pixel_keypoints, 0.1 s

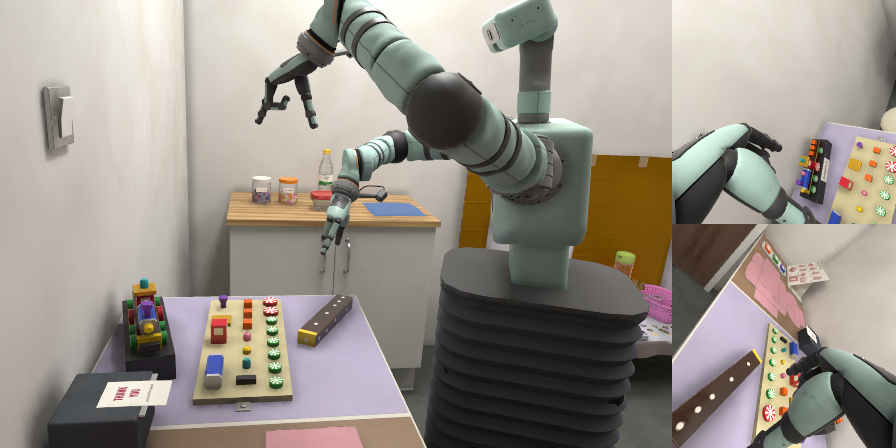R -12 49 1142, -23 94 25, -32 17 -93, 61, tips 13 -11 103, 13 89 104, 5 37 62. L -87 -176 878, -5 96 27, 96 12 -24, 60, tips 13 11 103, 13 -88 104, 5 -36 63. Base. Camera 517, 5 -96 -27

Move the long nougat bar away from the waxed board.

R507464504508534504496548512t500500500i500500500m500500500 L450235500469348501428343499t500500500i500499500m500500500 B500500500
